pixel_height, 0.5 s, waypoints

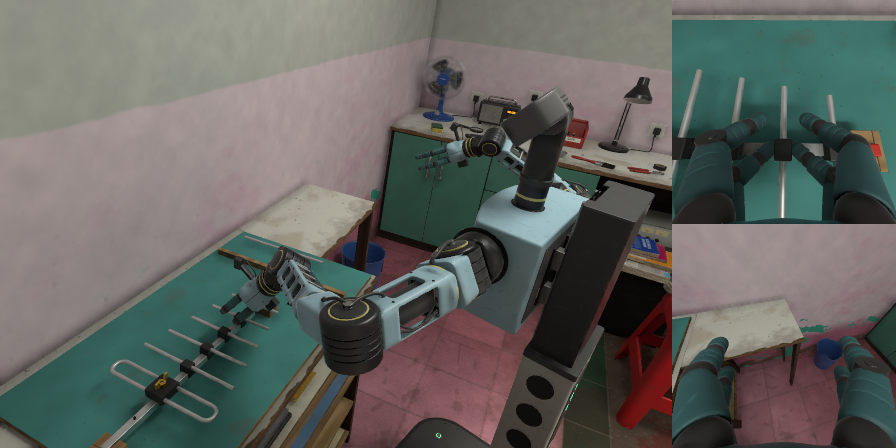R 367 513 1491, -65 50 57, 66 0 75, 112, tips 19 -66 131, 19 66 131, -19 66 131, -19 -66 131. L -174 718 879, -57 78 26, 43 1 90, 31, tips 19 24 131, 19 -24 131, -19 -16 131, -19 15 130. Base. Camera 804, 4 47 88, 100 -9 0

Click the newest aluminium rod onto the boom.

R430157290500499501500t500500500i500500500m500500500r500500500 L235308090501500500499t500500500i500500500m500516493r500485493 B500501500
